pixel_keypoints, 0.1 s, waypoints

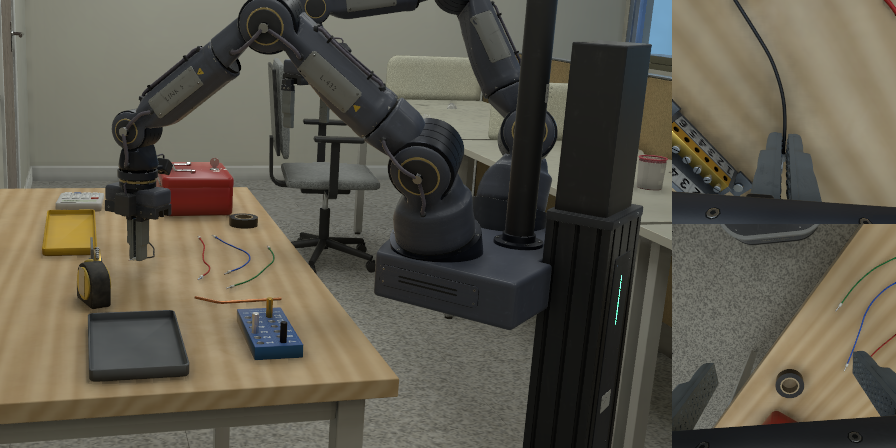R -60 -213 1883, -5 97 24, -58 17 -80, 110. L -353 52 1652, -4 97 24, 89 15 -42, 4. Camera 1309, 5 -97 -24

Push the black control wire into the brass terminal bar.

R472254500488339500450347500 L300446500304544500297541500
